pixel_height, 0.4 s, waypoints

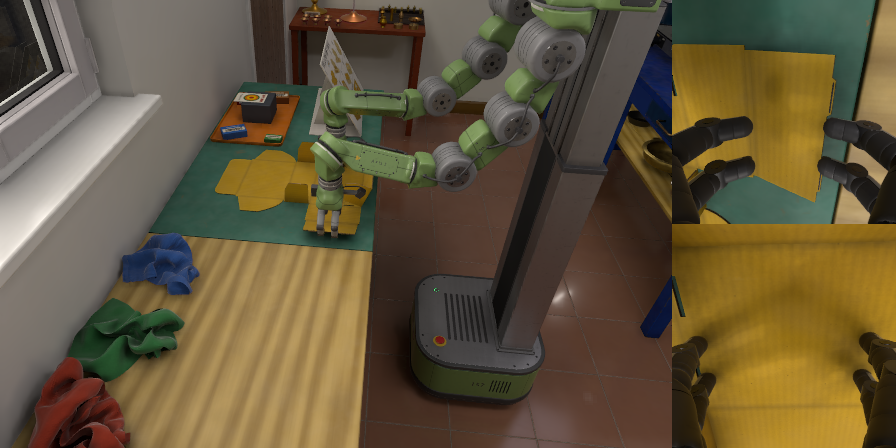R 13 862 1339, 0 100 0, -11 0 -99, 126, tips 19 -74 147, 18 73 146, -18 73 146, -18 -73 146. L 1 844 1070, 1 99 16, -11 16 -98, 53, tips 18 38 132, 18 -32 131, -18 -32 130, -18 37 132. Base. Camera 877, 1 62 78, 100 -2 0

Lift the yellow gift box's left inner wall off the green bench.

R334178002500500500490t498505501i500498501m500499500r500504501 L331208062501500499490t501490498i500500500m500499500r500491498 B500500500
